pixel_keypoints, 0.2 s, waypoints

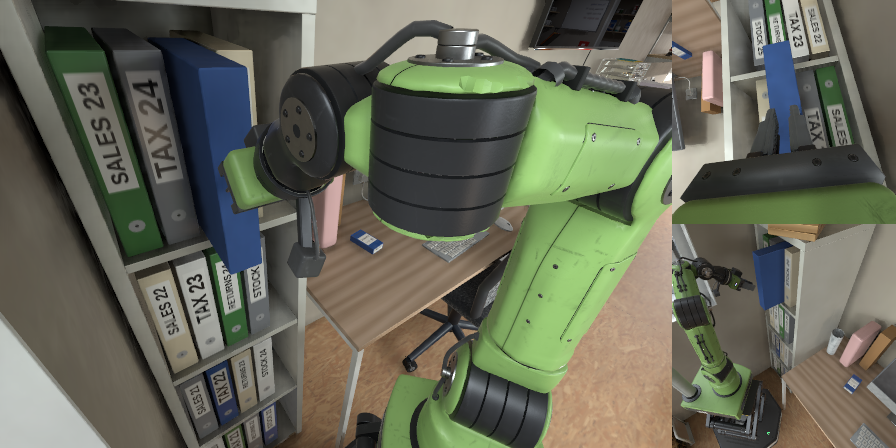R -105 -35 392, -50 14 86, -81 29 -52, 18. Camera 726, 8 -82 -57

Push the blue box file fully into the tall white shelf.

R447441556428469541400482543
